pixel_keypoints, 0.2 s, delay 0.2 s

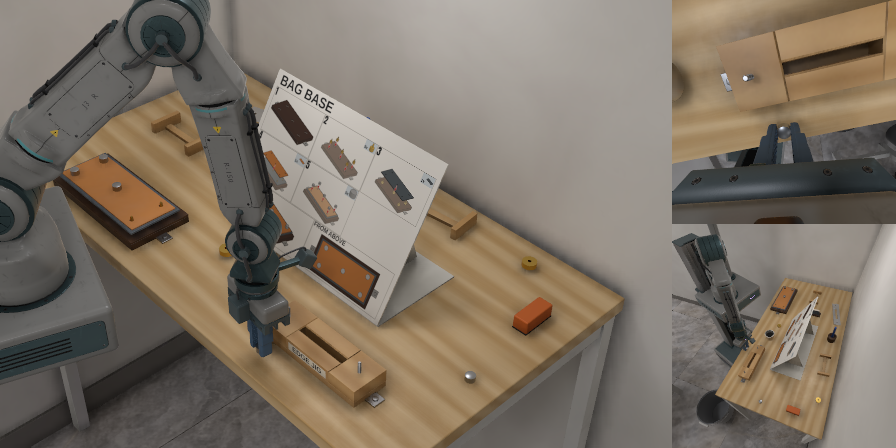R -121 192 1645, 0 79 61, 57 50 -65, 17. Base. Camera 1202, 0 -79 -62

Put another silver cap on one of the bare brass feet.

R392527518395607514400617520 B500500500
